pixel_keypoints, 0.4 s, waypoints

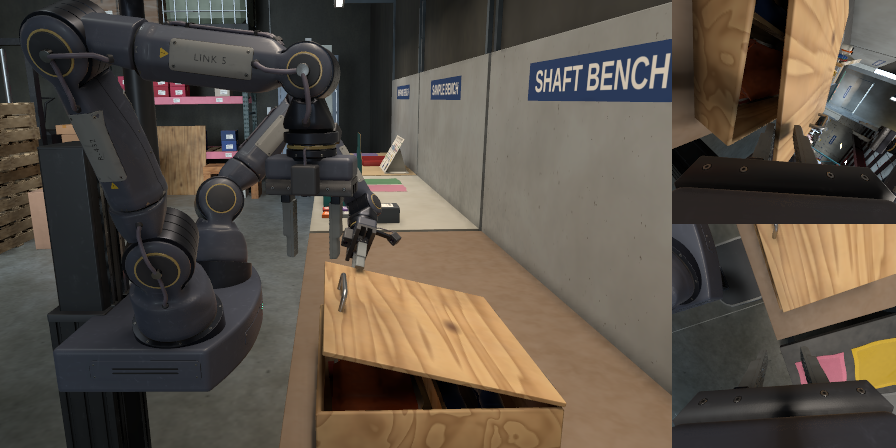R -30 31 696, 1 97 23, 98 4 -19, 46. L 49 103 1194, -11 65 -75, 24 -72 -66, 26. Base. Camera 1374, -1 -97 -23

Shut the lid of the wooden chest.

R475398500453532500501535500 L524516499522561502518578499 B500500500
